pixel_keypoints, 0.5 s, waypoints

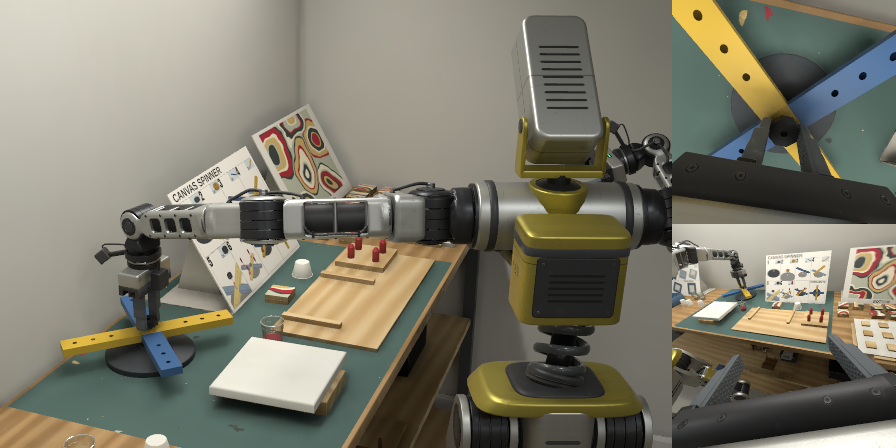R 522 -99 1989, -94 32 10, -6 -45 89, 110. L -374 191 1742, -1 93 36, 38 -32 86, 34. Base. Camera 877, 1 -94 -35

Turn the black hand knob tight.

R778408500 L309559500324640487302641513 B500500500
